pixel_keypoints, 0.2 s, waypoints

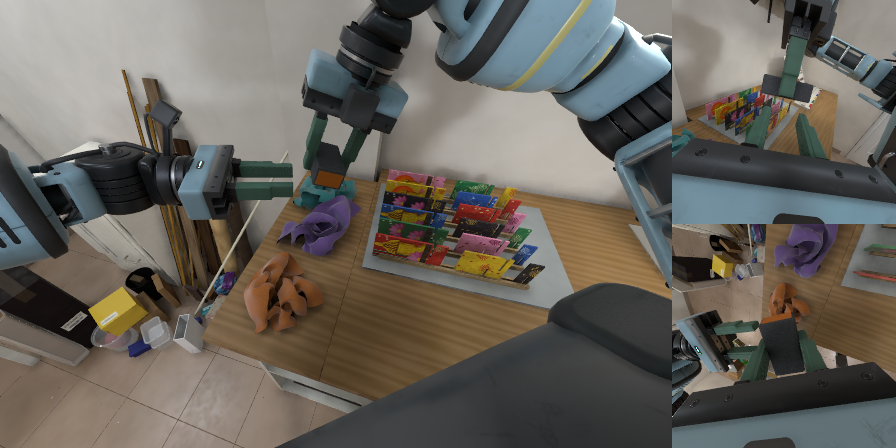R -14 -86 353, -36 68 65, 92 15 35, 39. L -74 -64 360, 99 -3 16, 14 72 -68, 35. Base. Camera 507, 0 -68 -73

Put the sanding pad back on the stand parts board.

R564261477514398507527404467 L363439514450449512450420494 B500500500
